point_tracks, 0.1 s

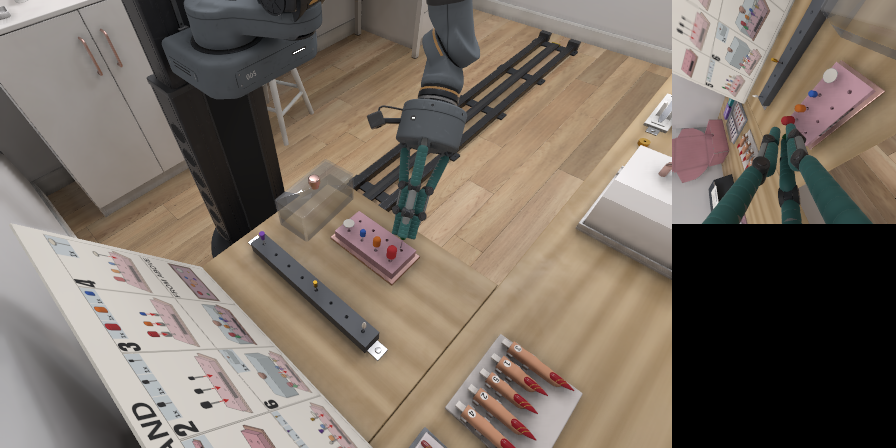R 111 10 626, -23 97 8, -68 -22 70, 12. Base. Camera 577, -4 -63 -78
0: (422.1, 156.2, 0.617)
1: (411.6, 231.1, 0.615)
2: (395.9, 226.6, 0.638)
base: (0.000, 0.000, 0.000)

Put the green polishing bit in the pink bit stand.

0: (421.6, 157.0, 0.618)
1: (410.1, 231.5, 0.619)
2: (397.1, 227.8, 0.637)
